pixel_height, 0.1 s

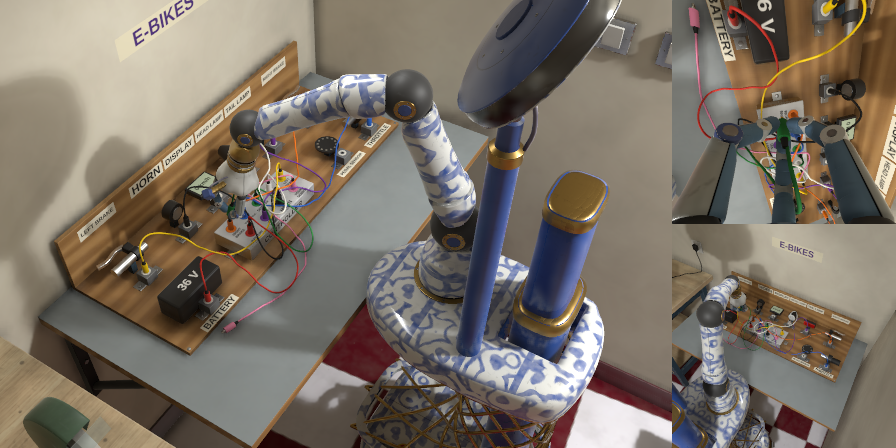R -248 1206 1211, -25 96 7, -34 -16 93, 8, tips 0 -14 146, 10 6 146, -10 5 145. Base. Camera 1387, -1 72 69, 100 1 0

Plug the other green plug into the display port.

R225192179509475495492t500516491i479488486m519490488
